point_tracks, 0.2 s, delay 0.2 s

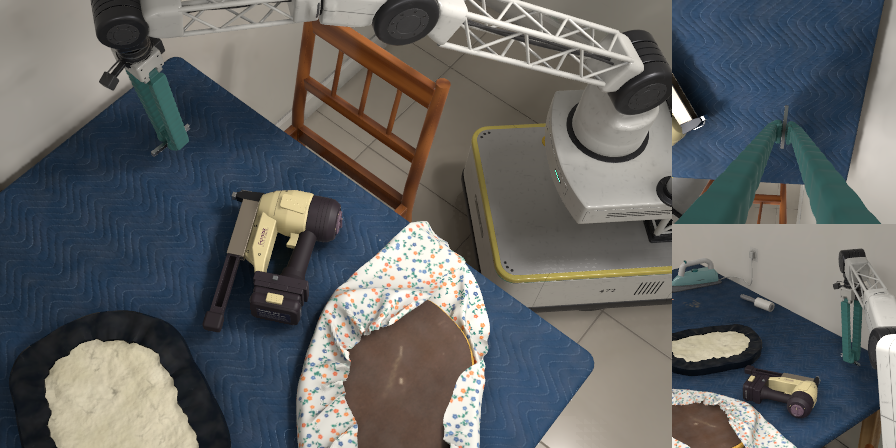R -351 -193 1910, 5 41 91, -73 -61 31, 7. Camera 2419, 2 -51 -86
0: (157.3, 102.4, 1.801)
1: (174.5, 135.9, 1.906)
2: (166.0, 128.7, 1.914)

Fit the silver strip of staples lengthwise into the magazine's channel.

0: (164.2, 108.7, 1.727)
1: (177.4, 146.8, 1.829)
2: (174.4, 136.1, 1.840)
